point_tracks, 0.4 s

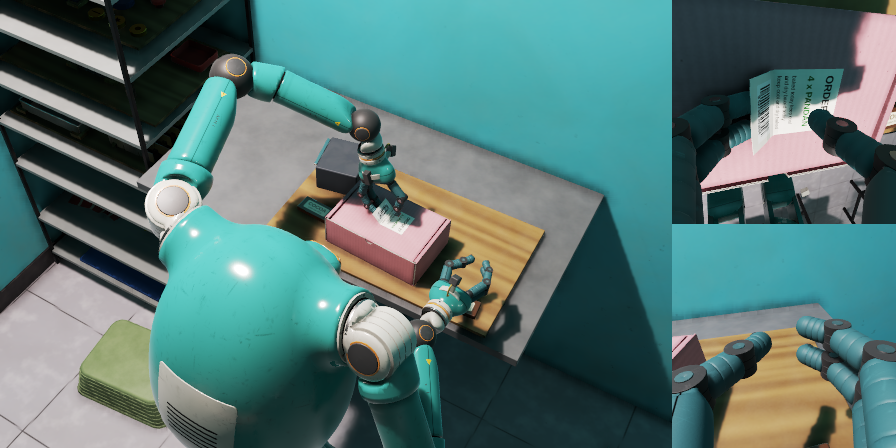R 306 90 1788, 59 -60 54, 80 47 -36, 18, tips 0 -18 146, 12 17 147, -12 17 147. L 119 -37 1909, 25 75 61, 79 21 -57, 37, tips 0 27 145, 12 -27 146, -12 -29 146. Base. Camera 2354, 0 -66 -75
0: (446.7, 299.8, 1.723)
1: (467.9, 260.0, 1.794)
2: (482.8, 268.5, 1.781)
3: (0.000, -0.018, 0.146)
4: (0.012, 0.017, 0.147)
5: (-0.012, 0.017, 0.147)
10: (374.7, 166.4, 1.836)
11: (396.2, 209.7, 1.893)
12: (375.9, 204.9, 1.926)
13: (0.000, 0.027, 0.145)
14: (0.012, -0.027, 0.146)
15: (-0.012, -0.029, 0.146)
base: (0.000, 0.000, 0.000)

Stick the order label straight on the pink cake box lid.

0: (446.8, 299.8, 1.723)
1: (467.9, 260.0, 1.795)
2: (482.9, 268.5, 1.781)
4: (0.012, 0.017, 0.146)
10: (386.5, 171.7, 1.825)
11: (400.5, 214.7, 1.896)
12: (376.5, 205.1, 1.924)
13: (0.000, 0.030, 0.145)
14: (0.012, -0.031, 0.146)
15: (-0.012, -0.031, 0.146)
